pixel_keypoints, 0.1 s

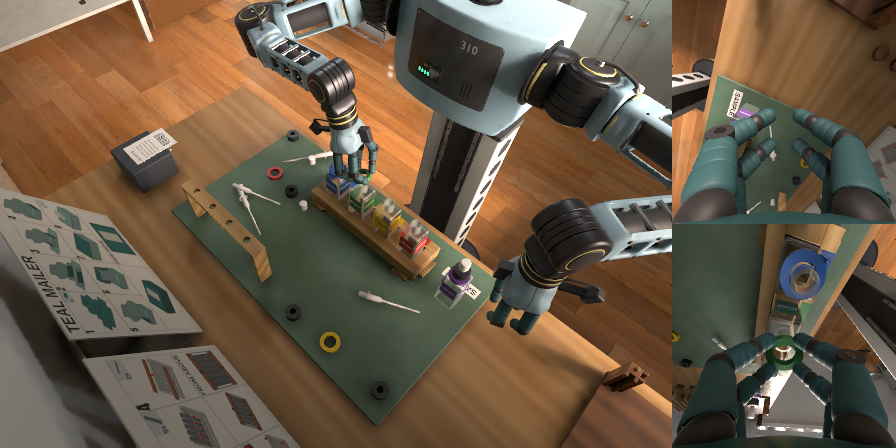R 54 -111 914, 28 68 68, 50 -71 50, 17, tips 19 -16 130, 19 17 130, -19 17 130, -19 -17 130. L 275 138 675, -1 56 83, -35 77 -53, 16, tips 19 17 131, 19 -16 131, -19 -16 131, -19 17 131. Base. Camera 1659, 1 -56 -83

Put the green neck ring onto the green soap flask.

R508358503521430507525420498t499507497i500489496m500488496r500511496 L697574500666640500669611500t500500499i500500500m500500500r500500500 B500500500
